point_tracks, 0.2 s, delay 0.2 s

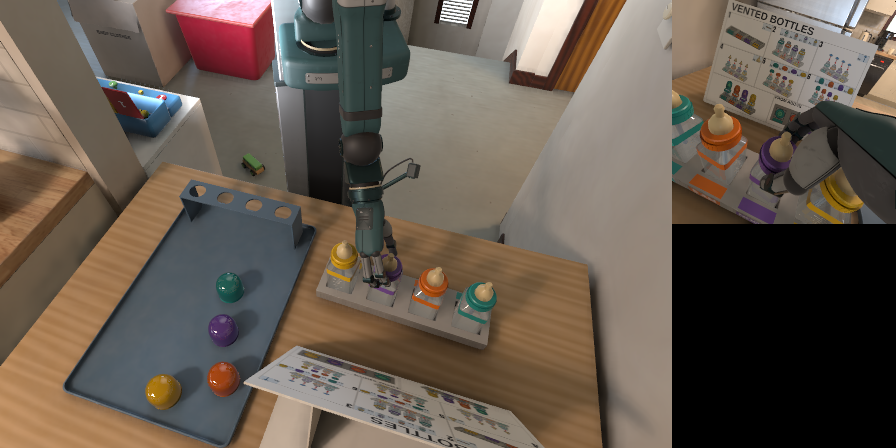R 101 81 791, 40 67 63, -34 74 -58, 55, tips 14 12 125, 21 83 126, 4 83 125. Base. Camera 812, 2 -60 -80
0: (365.4, 223.2, 0.716)
1: (392.4, 249.4, 0.813)
2: (382.0, 280.7, 0.770)
3: (0.014, 0.012, 0.125)
4: (0.021, 0.083, 0.126)
5: (0.004, 0.083, 0.125)
base: (0.000, 0.000, 0.000)

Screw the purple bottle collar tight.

0: (401.9, 226.2, 0.697)
1: (380.7, 248.6, 0.813)
2: (396.7, 281.3, 0.768)
3: (0.015, 0.010, 0.125)
